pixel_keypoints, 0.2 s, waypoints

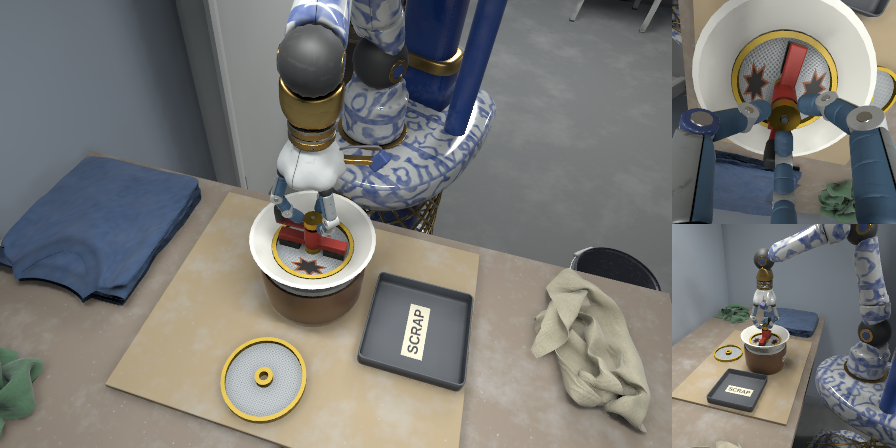R -36 -12 669, -4 65 76, -51 64 -57, 28, tips 0 -22 145, 23 9 146, -17 9 145. Base. Camera 1507, 4 -65 -76

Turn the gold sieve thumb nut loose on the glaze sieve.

R475393494486473491465497499t500500499i500500501m503500499 B500500500
